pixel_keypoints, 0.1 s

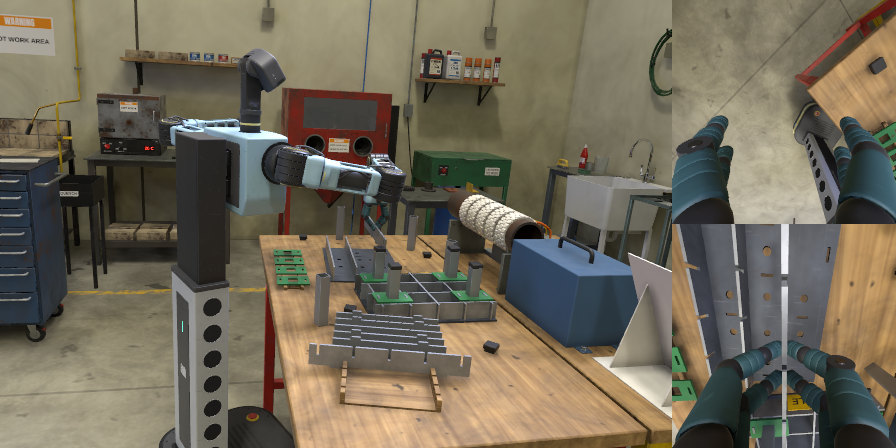R 136 6 1840, -3 97 25, 99 0 14, 0, tips 19 -7 129, 19 8 130, -19 7 130, -19 -7 130. L -377 -186 2161, -6 97 25, 85 18 -50, 112, tips 19 66 131, 19 -66 131, -19 -66 131, -19 66 131. Base. Camera 619, 6 -97 -25

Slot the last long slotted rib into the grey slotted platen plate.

R537471520534520520539520520t500523486i500464472m500464471r500537471 L409388500421435500396428500 B500500500
